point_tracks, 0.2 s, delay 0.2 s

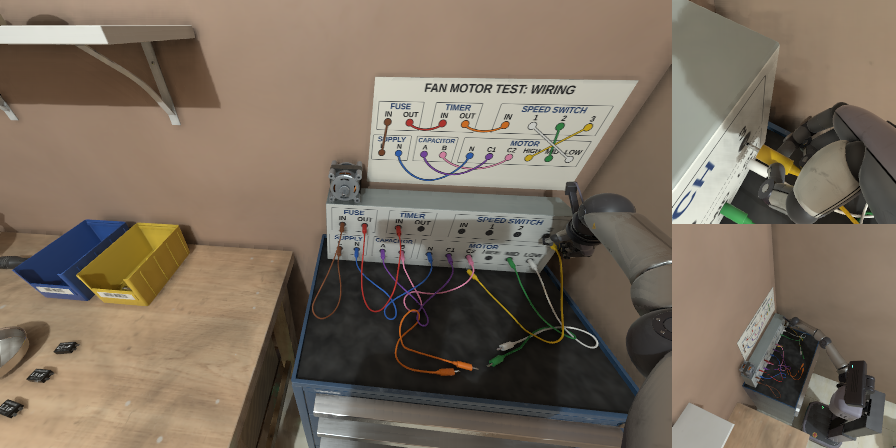R 535 57 639, -25 31 92, 93 35 13, 2, tips 15 29 90, 16 48 91, 5 38 53, -8 36 47. Base. Head 6 38. Camera 1530, 0 -79 -61
0: (607.5, 232.5, 0.529)
1: (545.0, 244.4, 0.638)
2: (552.1, 247.4, 0.641)
3: (0.015, 0.029, 0.090)
4: (0.016, 0.048, 0.091)
5: (0.005, 0.038, 0.053)
6: (-0.008, 0.036, 0.047)
base: (0.000, 0.000, 0.000)
head: (0.099, 0.661)

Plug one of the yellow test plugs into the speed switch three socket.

0: (607.7, 230.5, 0.528)
1: (545.3, 242.8, 0.637)
2: (551.8, 245.5, 0.639)
3: (0.016, 0.041, 0.084)
4: (0.018, 0.036, 0.084)
5: (0.006, 0.037, 0.053)
6: (-0.008, 0.035, 0.048)
head: (0.098, 0.661)
